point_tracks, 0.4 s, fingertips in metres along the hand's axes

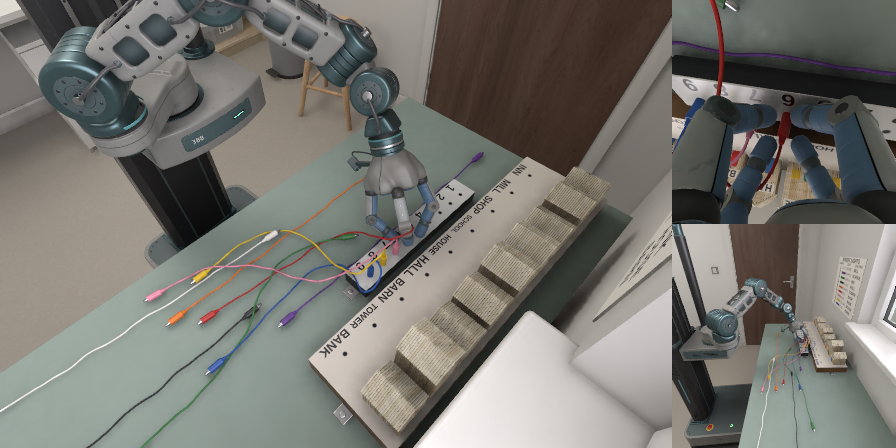R 132 14 740, 26 89 38, 96 -21 -16, 28, tips 0 -23 158, 22 0 157, 0 24 158, -24 0 157. Camera 1404, -5 -60 -80
0: (391.9, 171.1, 0.694)
1: (392.6, 233.3, 0.743)
2: (417.6, 228.0, 0.736)
3 thumb: (0.000, -0.023, 0.158)
4 index: (0.022, 0.000, 0.157)
5 middle: (0.000, 0.024, 0.158)
6 ring: (-0.024, 0.000, 0.157)

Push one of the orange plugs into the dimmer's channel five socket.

0: (391.9, 165.4, 0.684)
1: (392.6, 228.9, 0.733)
2: (418.0, 223.4, 0.725)
3 thumb: (0.000, -0.024, 0.158)
4 index: (0.024, 0.000, 0.158)
5 middle: (0.000, 0.023, 0.158)
6 ring: (-0.024, 0.000, 0.158)
